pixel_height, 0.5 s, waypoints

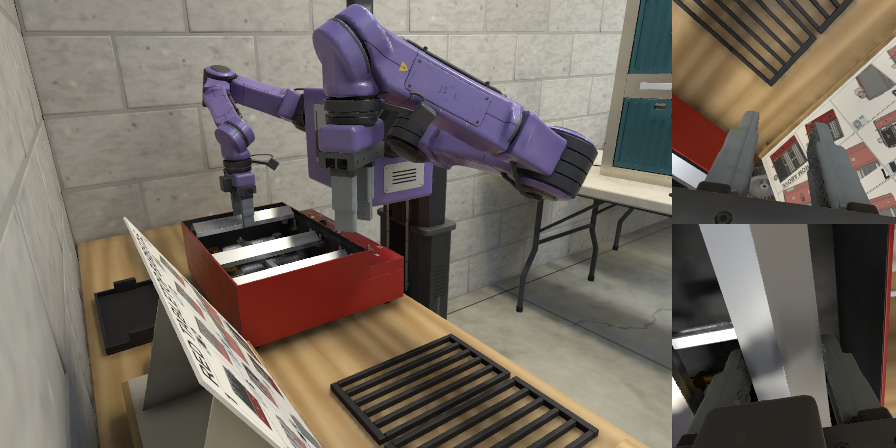R -248 356 1083, 0 100 0, -51 0 86, 58. L 17 190 569, -1 100 0, -45 0 -89, 40. Base. Camera 505, -1 33 94, 100 4 0

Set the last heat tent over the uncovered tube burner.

R244228120500500500494 L354215316 B500500500
